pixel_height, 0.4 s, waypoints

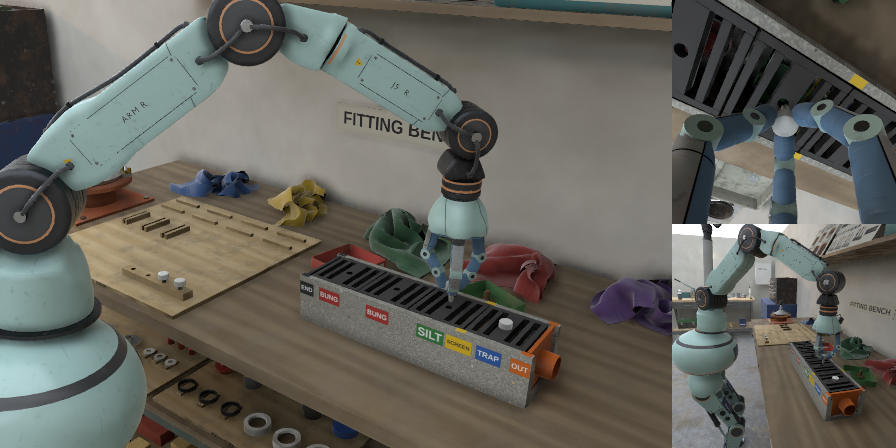R 197 484 959, 0 100 0, 81 0 -59, 14, tips 0 -15 146, 14 8 146, -12 7 146. Base. Camera 616, 1 37 93, 100 -2 0

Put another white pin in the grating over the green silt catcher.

R448294111500500500486t500515493i481489488m520490487 B500500500
